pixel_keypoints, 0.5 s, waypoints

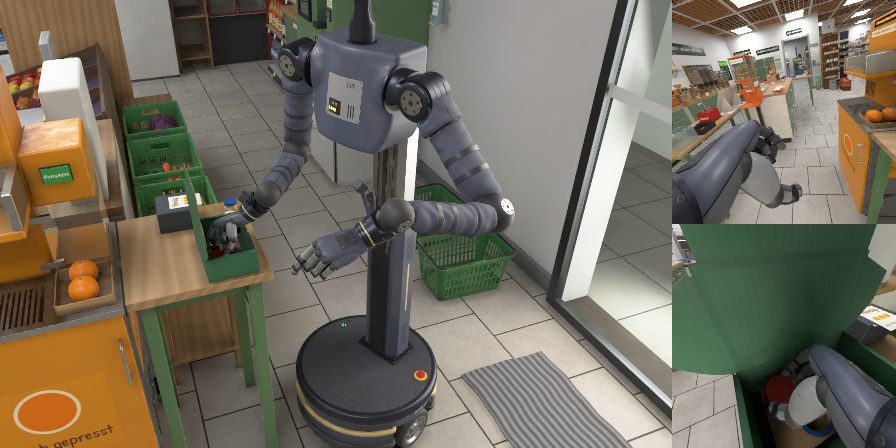R -339 84 1665, -22 97 -5, -93 -20 32, 23, tips 15 20 124, 15 72 125, 7 45 62, -10 43 55, -22 42 51. L -58 95 1254, -54 60 59, 70 -7 71, 37, tips 15 -11 125, 15 -83 125, 6 -44 75, -10 -40 67, -22 -39 60. Base. Camera 1017, -1 -84 -54

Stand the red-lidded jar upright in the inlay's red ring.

R391481499390545498373539500t500491500i500510500m500499503r500499502l501499501 L502515500481562498464567502t500500500i500500500m500500500r500500499l501499499 B500500500
